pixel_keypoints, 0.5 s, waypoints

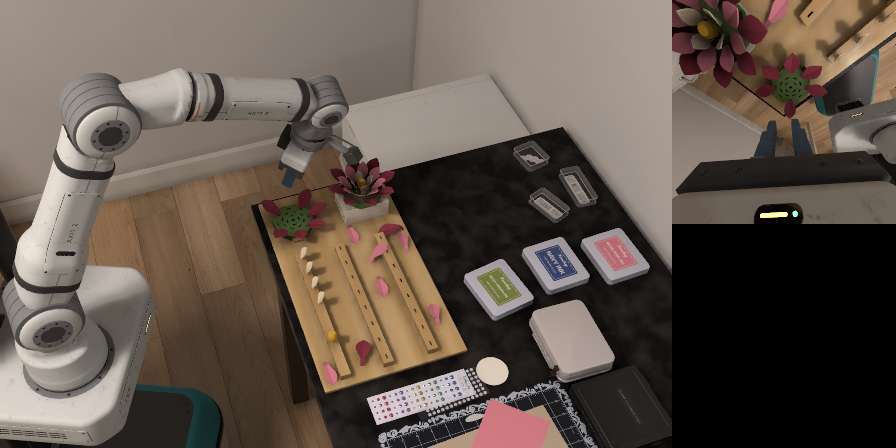R -83 -91 1550, -28 50 82, -37 73 -57, 21. Base. Camera 1258, -2 -65 -76

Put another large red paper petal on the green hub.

R540367488533423486532443487 B500500500
